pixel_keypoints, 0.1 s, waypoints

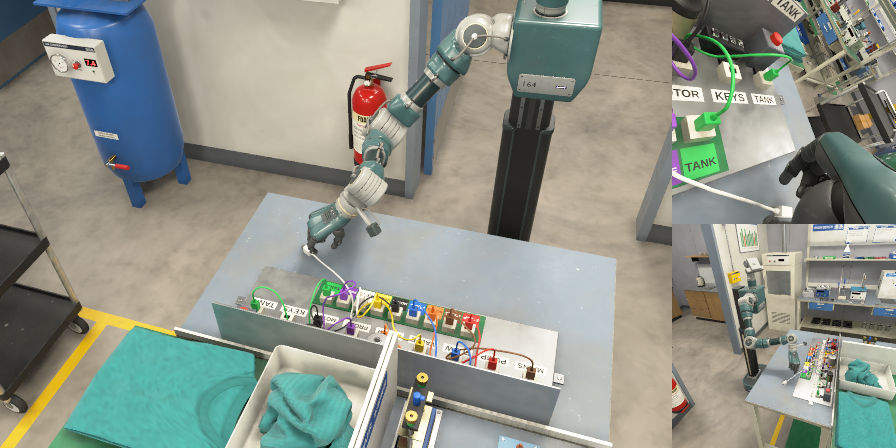R -29 59 1587, -4 55 83, -95 24 -20, 21, tips 15 22 124, 15 72 125, 6 43 74, -10 41 66, -21 39 60. Base. Camera 2003, -5 -73 -68

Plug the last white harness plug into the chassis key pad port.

R489504509488523517472533512t500500500i500500500m500500498l500500500 B500500500
